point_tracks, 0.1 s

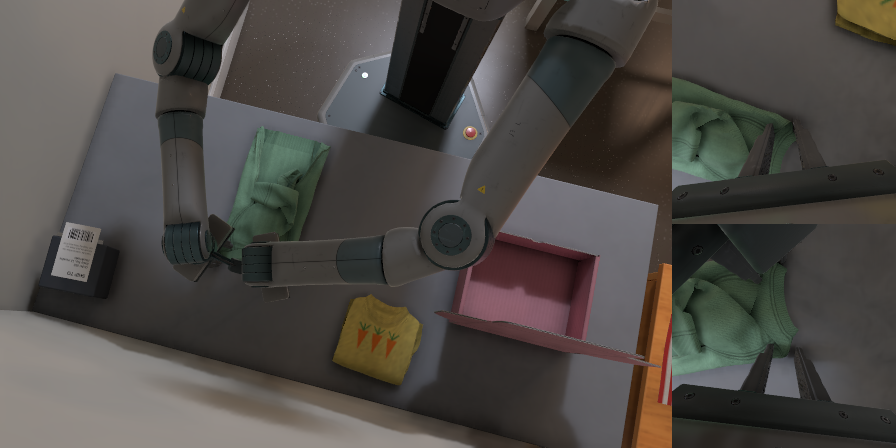R -253 63 1239, 2 12 99, -57 81 -8, 36. L -123 100 1233, 1 11 99, 19 97 -12, 33. Base. Camera 1245, 0 -18 -98
0: (206.1, 247.8, 1.120)
1: (227.2, 241.4, 1.241)
2: (212.2, 262.2, 1.237)
10: (271.8, 266.8, 1.114)
11: (280.9, 280.9, 1.230)
12: (276.6, 256.9, 1.236)
base: (0.000, 0.000, 0.000)

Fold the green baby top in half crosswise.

0: (206.8, 246.9, 1.122)
1: (226.8, 242.1, 1.243)
2: (214.0, 259.8, 1.240)
10: (271.9, 266.2, 1.116)
11: (280.9, 279.4, 1.232)
12: (276.9, 257.3, 1.238)
